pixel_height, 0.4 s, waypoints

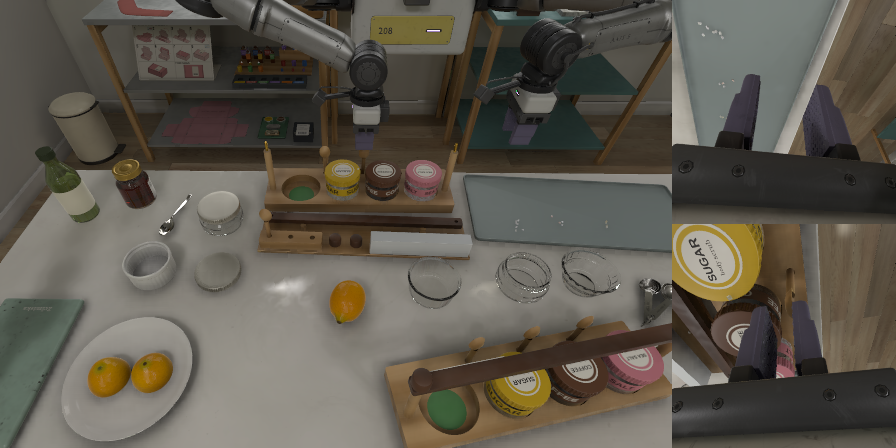R 60 523 731, 0 100 -1, 2 1 100, 17. L 370 469 685, 0 100 0, 2 0 100, 38. Base. Camera 646, 0 74 68, 100 1 0

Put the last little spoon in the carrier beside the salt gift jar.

R340148143501501500500 L516131177 B500500500
